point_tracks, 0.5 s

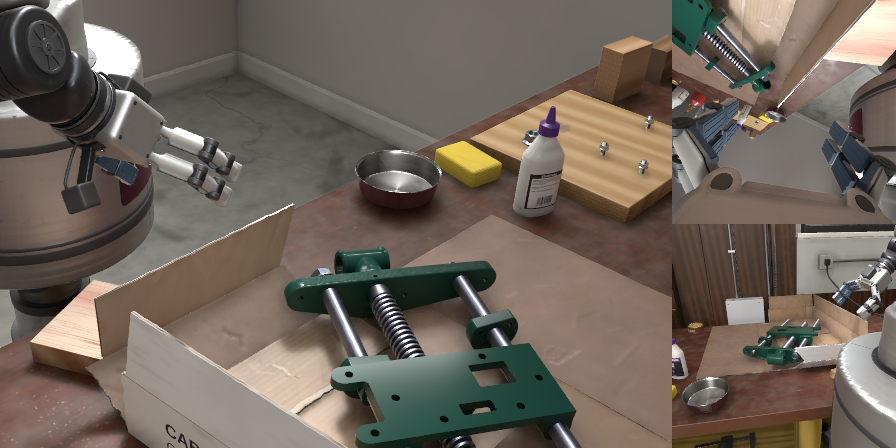R -166 -52 933, 40 34 85, -85 -20 48, 120. Camera 718, 4 -84 -54
0: (113.0, 126.6, 0.831)
1: (233.1, 186.4, 0.899)
2: (134.1, 164.2, 0.966)

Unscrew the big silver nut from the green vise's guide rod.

0: (220.7, 120.3, 0.859)
1: (308.4, 179.4, 0.955)
2: (188.2, 173.3, 0.979)
